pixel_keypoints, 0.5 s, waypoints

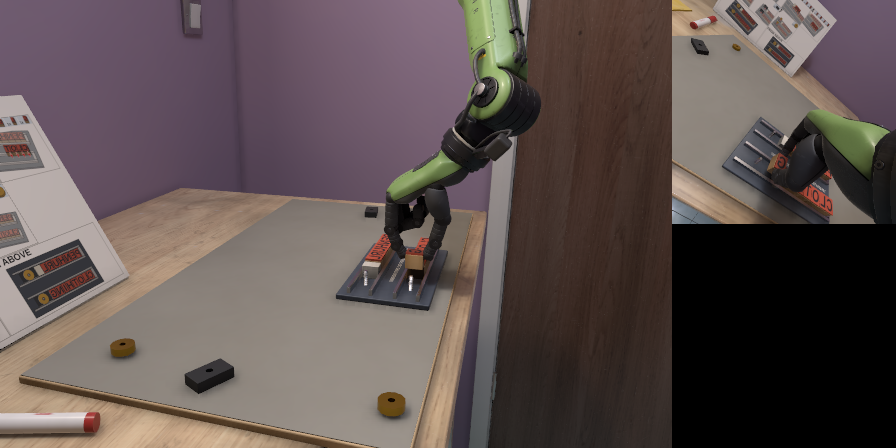R 107 35 759, 4 94 34, -96 -6 28, 9, tips 16 29 124, 16 63 125, 7 44 63, -10 43 56. Base. Camera 320, 0 -96 -29

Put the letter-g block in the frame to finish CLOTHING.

R578417505585544507571543503t502519494i502482494m500500500r500500500 B500500500
